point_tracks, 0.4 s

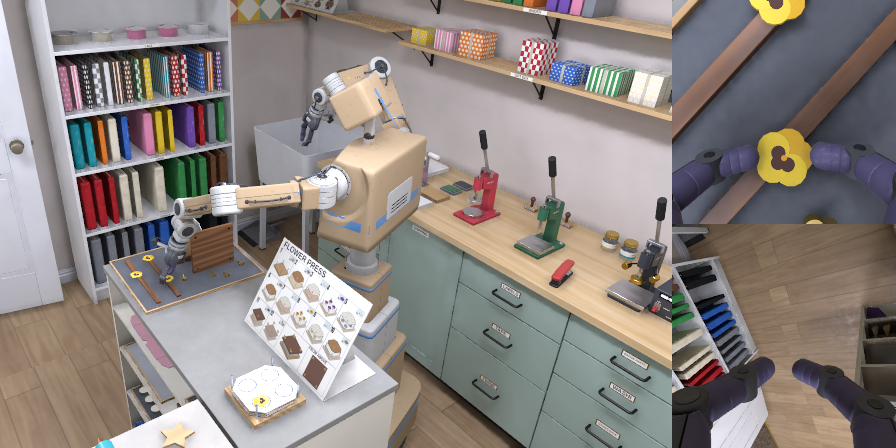R -134 -342 2379, -37 65 67, 24 76 -60, 12, tips 0 -15 146, 0 14 146. L -591 190 2013, -39 79 48, 14 -46 87, 33, tips 0 25 130, 0 -24 131. Base. Camera 2031, 5 -88 -48
0: (312.2, 117.4, 2.299)
1: (301.5, 137.2, 2.389)
2: (303.1, 142.5, 2.370)
3: (0.000, -0.015, 0.146)
4: (0.000, 0.014, 0.146)
10: (174.0, 251.2, 1.955)
11: (168.2, 273.5, 2.036)
12: (162.1, 281.7, 1.990)
13: (0.000, 0.025, 0.130)
14: (0.000, -0.024, 0.131)
base: (0.000, 0.000, 0.000)

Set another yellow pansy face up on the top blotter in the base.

0: (312.2, 117.4, 2.299)
1: (301.5, 137.2, 2.389)
2: (303.1, 142.5, 2.369)
10: (173.9, 250.5, 1.954)
11: (167.3, 274.0, 2.028)
12: (163.0, 279.9, 1.995)
13: (0.000, 0.021, 0.128)
14: (0.000, -0.017, 0.128)
